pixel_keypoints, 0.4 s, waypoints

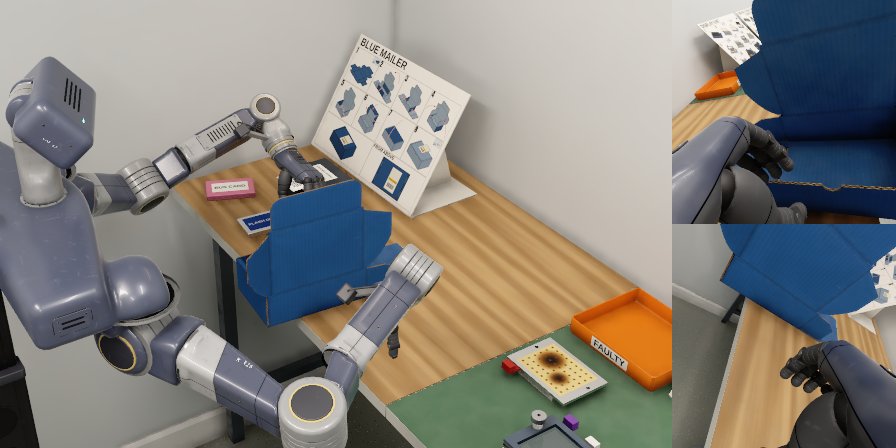R 85 190 1772, 4 84 55, -25 -52 82, 73, tips 15 3 124, 21 91 125, 4 91 125, -13 91 122, -28 92 108. L -79 -14 2106, -5 99 10, -80 -10 59, 33, tips 15 -22 124, 21 -69 125, 4 -70 125, -13 -71 122, -27 -72 110. Base. Camera 1221, 0 -85 -53

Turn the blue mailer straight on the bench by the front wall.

R559581484564691485552644484t500500500i500499499m500500500r500500500 L464410484460491497471498497t500493499i500503499m500502499r500502500l500501500
